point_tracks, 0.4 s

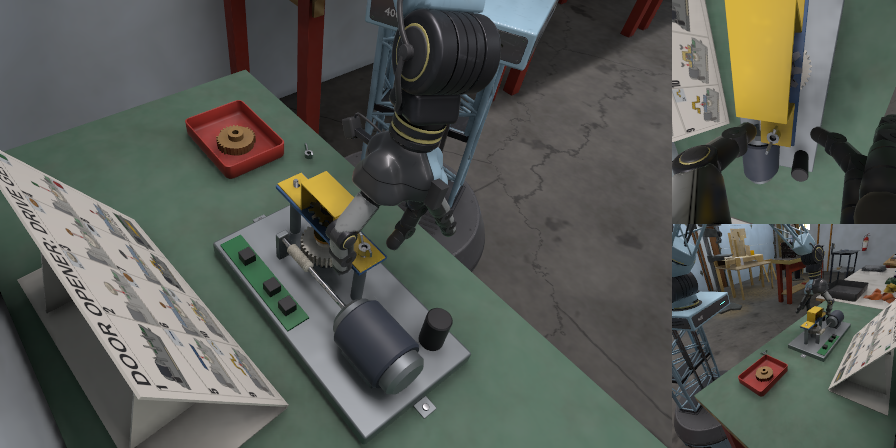R 49 32 697, -22 74 64, 76 -28 59, 74, tips 0 -50 176, 30 123 159, 0 47 178, -30 124 157. Camera 676, 7 -66 -75
0: (397.3, 176.1, 0.621)
1: (345.0, 257.3, 0.670)
2: (394.6, 236.1, 0.725)
3: (0.000, -0.050, 0.176)
4: (0.030, 0.123, 0.159)
5: (0.000, 0.047, 0.178)
6: (-0.030, 0.124, 0.157)

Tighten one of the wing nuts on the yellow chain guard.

0: (409.2, 171.3, 0.630)
1: (351.4, 251.6, 0.669)
2: (397.9, 235.8, 0.730)
3: (0.000, -0.049, 0.176)
4: (0.030, 0.125, 0.157)
